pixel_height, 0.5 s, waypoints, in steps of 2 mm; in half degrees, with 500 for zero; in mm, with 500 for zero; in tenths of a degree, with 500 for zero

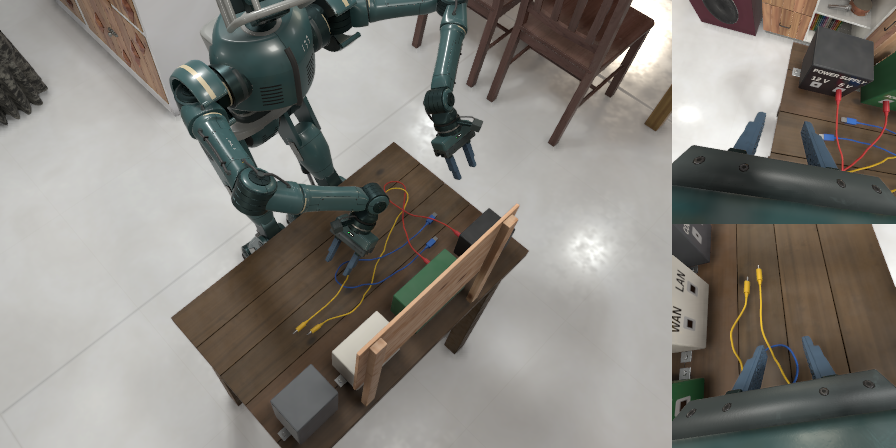R 10 1383 674, -40 81 -44, -74 0 67, 50. L 348 1324 930, 41 80 -43, -73 0 -69, 50. Base. Camera 2246, 0 87 50, 100 0 0

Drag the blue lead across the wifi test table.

R344259430500500500500 L464166461500500500500 B501500500
